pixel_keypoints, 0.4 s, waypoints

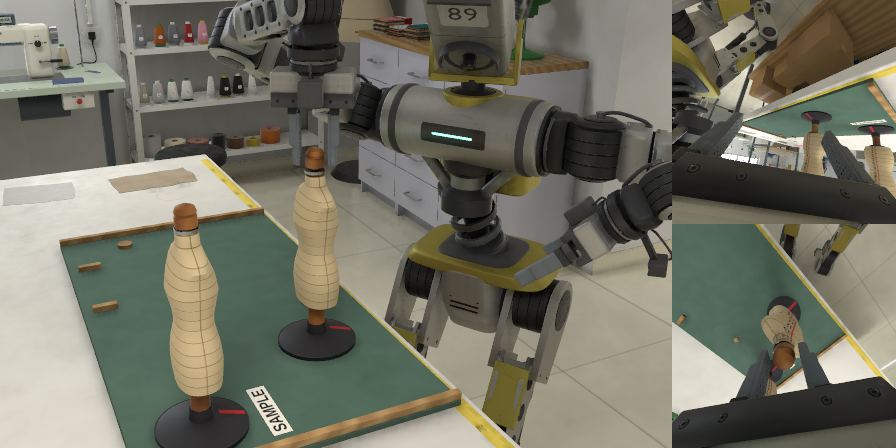R -30 -95 1051, 0 93 38, 100 4 -9, 38. L 292 55 1076, -62 46 63, -56 31 -77, 105. Base. Camera 613, 0 -93 -38

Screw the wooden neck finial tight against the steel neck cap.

R477269500470398499485397502 L772498500 B500500500
